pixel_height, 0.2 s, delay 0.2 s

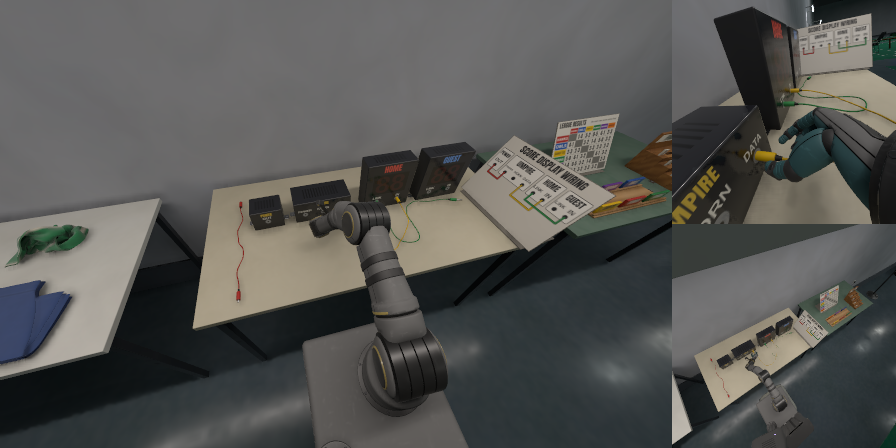R 28 691 670, -11 59 80, 99 0 14, 18, tips 12 18 104, 13 61 106, 5 36 62. Base. Head -14 49. Camera 758, 0 76 65, 100 0 0

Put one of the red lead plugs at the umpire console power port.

R330210117501498501499t500500500i500500500m500500500 E501500
